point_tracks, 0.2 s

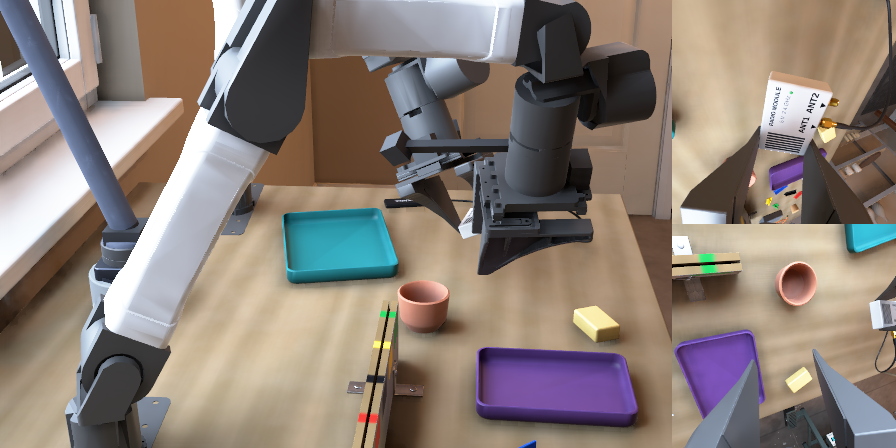R 147 21 971, 3 72 69, 1 -69 72, 56. L 171 -6 1167, 36 93 0, 84 -33 -44, 44. Camera 538, -3 -92 -40
0: (489.9, 152.3, 0.888)
1: (484.5, 271.4, 0.944)
2: (476.9, 218.1, 0.998)
10: (440.2, 125.6, 1.167)
11: (499.9, 209.0, 1.153)
12: (452.3, 226.2, 1.181)

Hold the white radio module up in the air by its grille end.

0: (488.9, 146.3, 0.905)
1: (483.3, 258.5, 0.968)
2: (475.9, 208.1, 1.016)
10: (429.7, 126.9, 1.175)
11: (486.9, 209.5, 1.154)
12: (449.5, 225.1, 1.184)
